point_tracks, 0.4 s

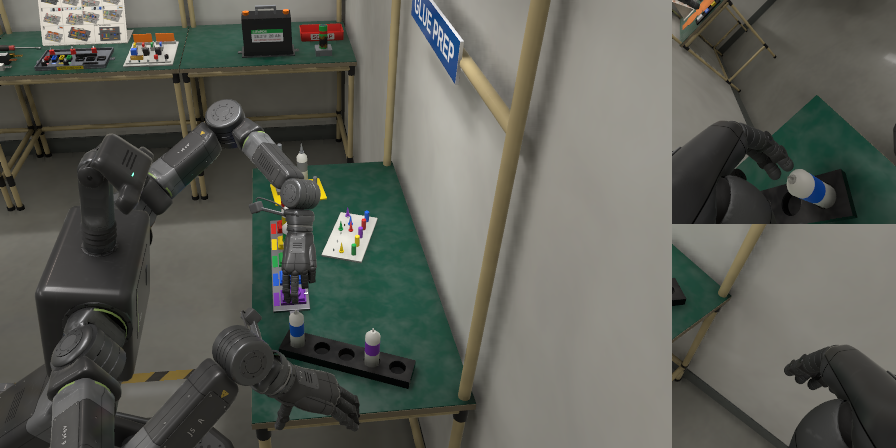R -35 323 1033, 0 80 60, 98 -12 16, 96, tips 15 -12 123, 21 106 124, 4 106 125, -13 107 122, -28 104 102. L -100 150 1442, -1 80 60, 3 -60 80, 49, tips 15 -15 124, 23 -78 126, 6 -78 125, -10 -40 66, -21 -39 59. Base. Camera 1898, 0 -80 -60
0: (312.7, 369.0, 0.962)
1: (279.7, 422.5, 1.024)
2: (348.2, 410.9, 1.042)
3: (0.015, -0.012, 0.123)
4: (0.021, 0.106, 0.124)
5: (0.004, 0.106, 0.125)
6: (-0.013, 0.107, 0.122)
7: (-0.028, 0.104, 0.102)
10: (290.2, 247.5, 1.370)
11: (293.1, 277.5, 1.470)
12: (290.7, 297.7, 1.415)
13: (0.015, -0.015, 0.124)
14: (0.023, -0.078, 0.126)
15: (0.006, -0.078, 0.125)
16: (-0.010, -0.040, 0.066)
17: (-0.021, -0.039, 0.059)
base: (0.000, 0.000, 0.000)

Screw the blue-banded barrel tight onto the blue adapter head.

0: (312.7, 368.9, 0.962)
1: (279.7, 422.5, 1.024)
2: (348.3, 410.9, 1.042)
10: (290.7, 262.3, 1.348)
11: (290.8, 292.0, 1.447)
12: (295.0, 312.7, 1.393)
13: (0.016, -0.014, 0.124)
14: (0.023, -0.079, 0.126)
17: (-0.021, -0.039, 0.060)
